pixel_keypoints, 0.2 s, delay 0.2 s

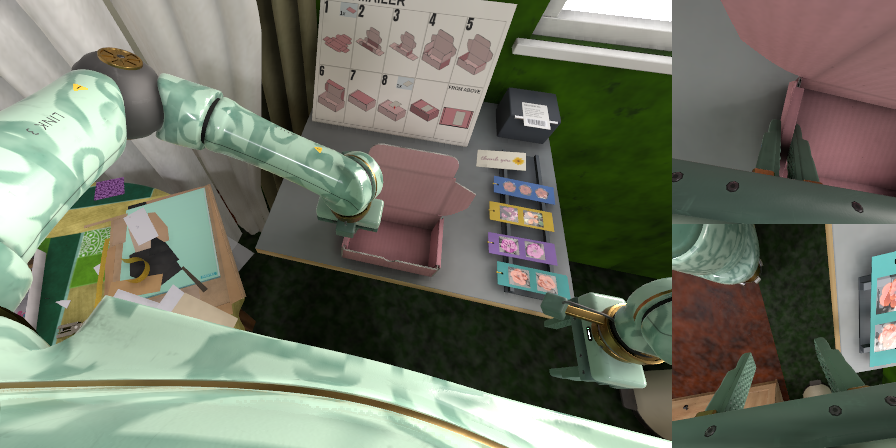R 364 203 484, 1 49 87, 22 -85 48, 66. L 29 5 617, 4 30 95, 97 21 -11, 9. Base. Camera 1374, 0 -49 -87

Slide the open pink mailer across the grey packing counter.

R779667493723727495716644495 L513472494517504496508501495 B537500501
